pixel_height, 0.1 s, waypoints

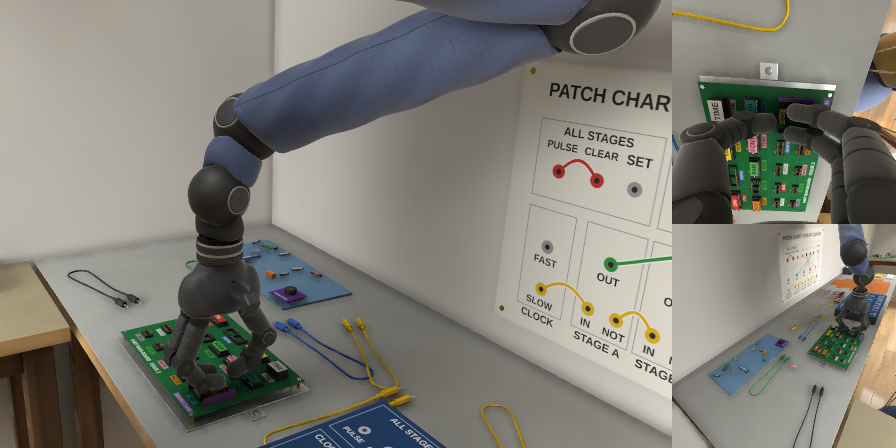R -137 472 776, 0 100 1, -82 0 -58, 10, tips 0 -20 159, 15 12 160, -15 11 160. Camera 507, 1 30 95, 100 -4 0

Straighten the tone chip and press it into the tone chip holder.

R221378036499500501491t500505499i500495500m500496500
